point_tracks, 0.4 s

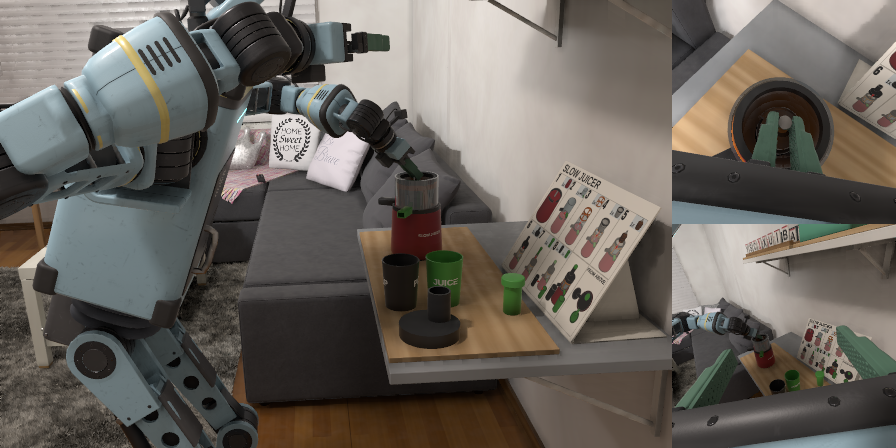R 11 -246 918, 52 -21 83, 85 4 -52, 110. L 203 -129 1690, 64 60 49, 43 25 -87, 14. Base. Camera 1356, -4 -95 -30
0: (294.1, 45.1, 0.819)
1: (304.3, 50.9, 0.952)
2: (384.7, 42.0, 0.885)
10: (386.0, 141.8, 1.631)
11: (417.6, 173.9, 1.675)
12: (410.6, 171.4, 1.704)
base: (0.000, 0.000, 0.000)

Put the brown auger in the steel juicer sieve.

0: (294.0, 44.9, 0.818)
1: (304.2, 50.7, 0.952)
2: (384.6, 41.8, 0.884)
10: (386.1, 142.6, 1.631)
11: (419.9, 175.5, 1.666)
12: (408.3, 171.4, 1.714)
